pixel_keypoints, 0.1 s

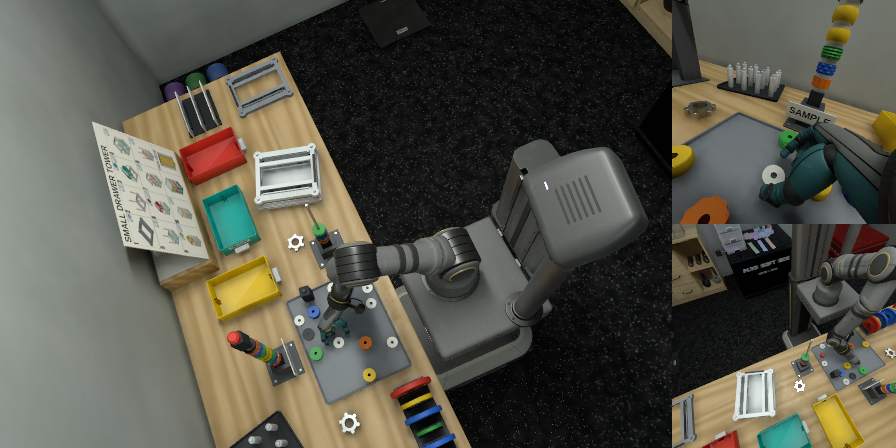R 5 327 1496, 35 76 55, -90 43 -2, 27, tips 13 12 105, 12 66 105, 5 37 62. Base. Camera 2268, -16 -37 -92

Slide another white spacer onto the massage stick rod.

R485632509507670508494678509t500501500i500499500m501500500 B500500500
